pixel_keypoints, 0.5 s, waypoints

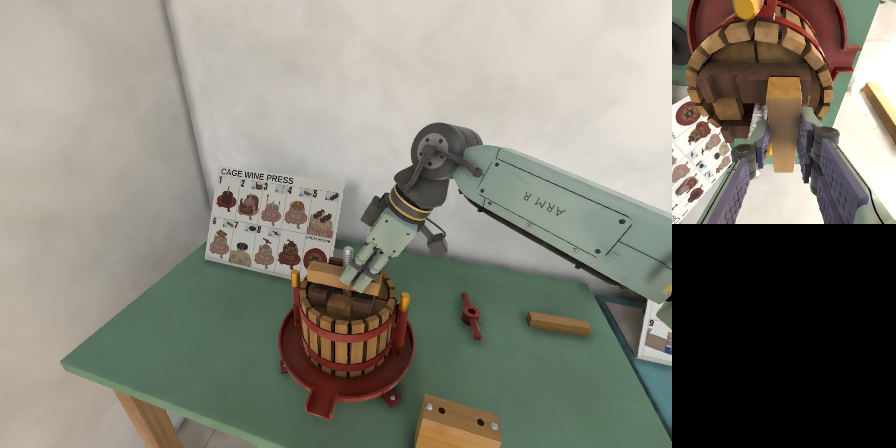R 38 82 542, -42 70 57, -31 49 -82, 25. Base. Camera 615, 0 -86 -51

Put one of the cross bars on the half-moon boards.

R557508481522569481520581521
